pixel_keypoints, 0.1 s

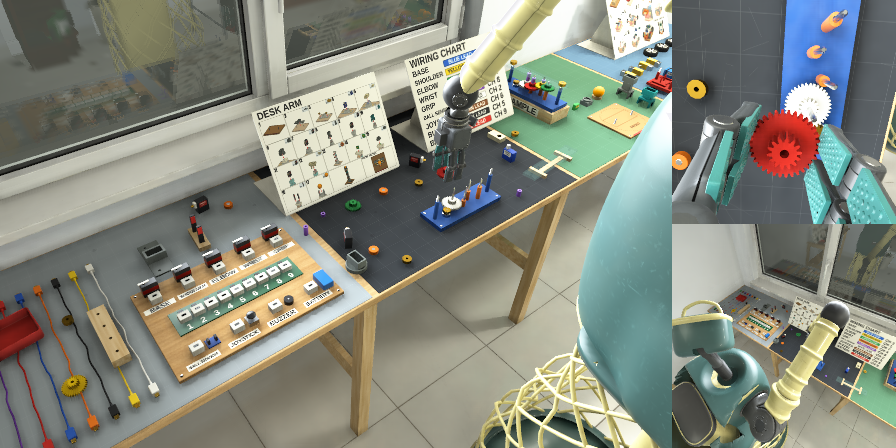R 304 -151 1497, -1 75 67, 39 62 -69, 48. Base. Camera 1017, 0 -75 -66

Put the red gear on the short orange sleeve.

R631368500617415498631432503 B500500500
